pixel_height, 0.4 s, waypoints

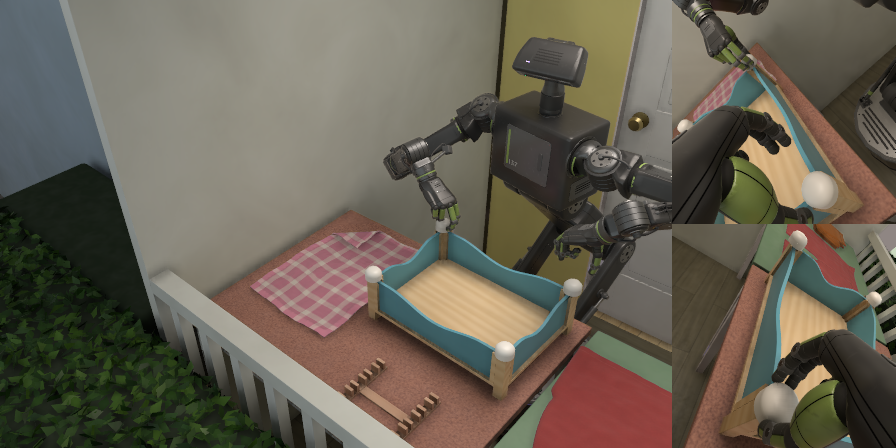R 243 1117 1560, 5 100 -3, 54 -5 -84, 37, tips 16 17 125, 24 68 125, 6 71 125, -10 43 56, -22 42 51. L 524 1049 1271, -3 100 2, 61 3 -79, 65, tips 15 -7 125, 24 -86 125, 6 -87 126, -10 -40 66, -21 -39 59. Base. Camera 1281, -4 58 82, 100 6 0

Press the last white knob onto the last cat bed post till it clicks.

R444220168500500500485t501507499i499500500m500497499r500499504l501499504 L577261232500500500499t501500500i500500500m500500500r500500500l500500500 B500500500
